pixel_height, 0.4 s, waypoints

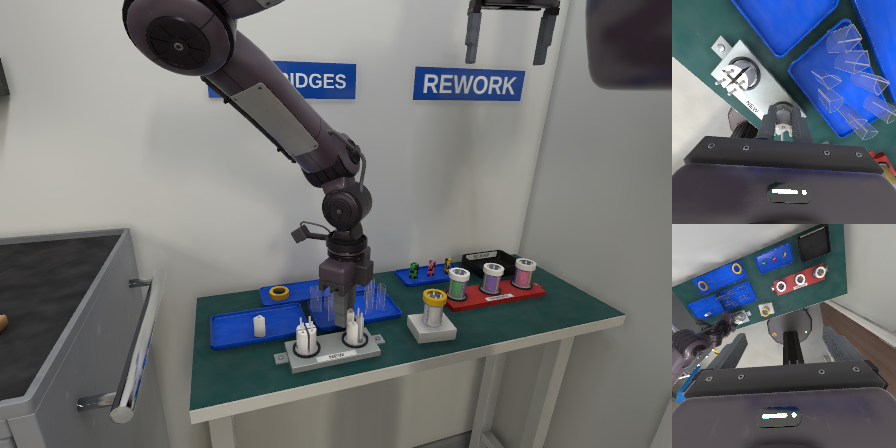R 286 -57 683, 0 100 0, 100 0 8, 110. L 22 382 568, 0 100 0, 46 -1 89, 21. Base. Camera 439, 1 34 94, 100 -2 0

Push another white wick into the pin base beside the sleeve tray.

R505056496500500500500 L343319048500500500499 B500500500
